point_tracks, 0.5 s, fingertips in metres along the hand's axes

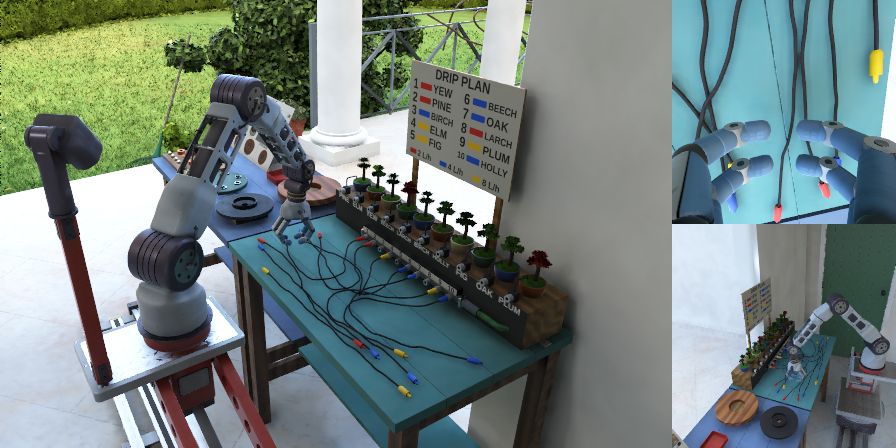R -139 58 1796, -10 91 41, -90 9 -43, 22, tips 19 -19 131, 18 19 131, -18 19 131, -18 -18 131. Base. Camera 915, 0 -89 -46
0: (294.5, 206.8, 1.747)
1: (297.7, 240.5, 1.805)
2: (285.6, 241.8, 1.787)
3 thumb: (0.019, -0.019, 0.131)
4 index: (0.018, 0.019, 0.131)
5 middle: (-0.018, 0.019, 0.131)
6 ring: (-0.018, -0.018, 0.131)
base: (0.000, 0.000, 0.000)

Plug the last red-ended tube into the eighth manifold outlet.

0: (271.9, 199.5, 1.812)
1: (273.0, 232.9, 1.865)
2: (263.0, 234.7, 1.837)
4 index: (0.018, 0.018, 0.130)
